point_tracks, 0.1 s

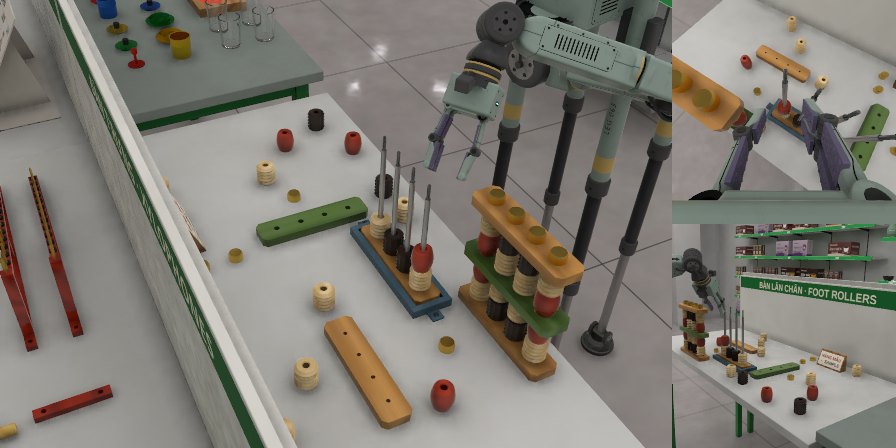R 190 -100 1315, -34 94 8, -85 -34 40, 46. Base. Camera 1021, 0 -77 -64
0: (472.5, 96.1, 1.306)
1: (465.4, 169.9, 1.302)
2: (429.9, 157.8, 1.328)
base: (0.000, 0.000, 0.000)

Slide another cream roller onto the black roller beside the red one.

0: (457.0, 77.1, 1.288)
1: (457.0, 152.1, 1.283)
2: (419.0, 143.0, 1.303)
